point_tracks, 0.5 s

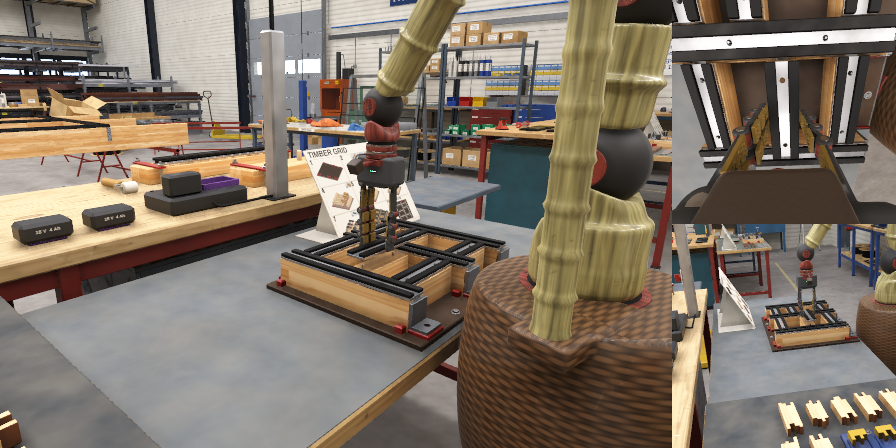R 92 32 1026, -1 96 26, 75 18 -64, 45. Base. Camera 436, 0 -96 -27
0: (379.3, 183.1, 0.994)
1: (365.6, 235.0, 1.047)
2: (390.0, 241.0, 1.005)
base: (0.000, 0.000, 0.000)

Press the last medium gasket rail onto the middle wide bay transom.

0: (378.9, 188.2, 0.996)
1: (367.8, 240.1, 1.046)
2: (387.6, 245.2, 1.012)
